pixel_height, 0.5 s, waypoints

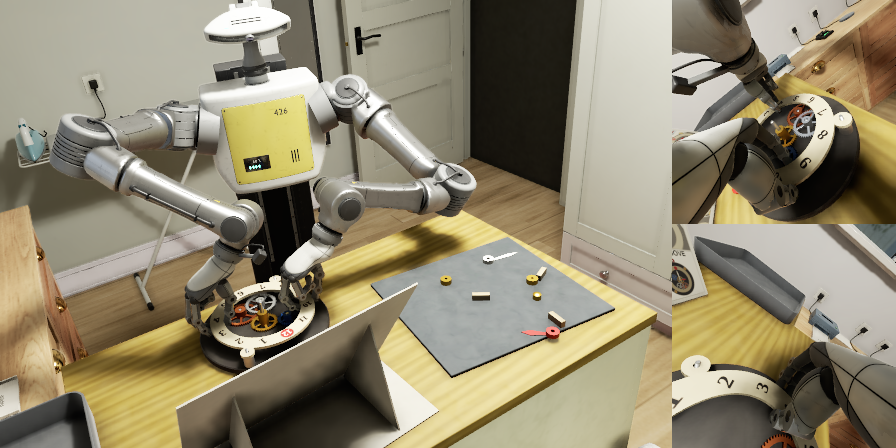R -333 712 927, 1 100 0, -89 1 -46, 25, tips 15 29 134, 26 71 135, 7 68 136, -11 46 60. L -148 713 986, 0 100 0, 89 0 46, 25, tips 15 -30 134, 25 -69 135, 7 -73 135, -11 -47 60. Base. Camera 762, -5 48 88, 99 11 0

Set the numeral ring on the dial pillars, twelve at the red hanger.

R215324048501500501485t499517496i499491498m499492497r500500500 L304299048499500500485t499483495i499508497m500507498r500501500 B500500500
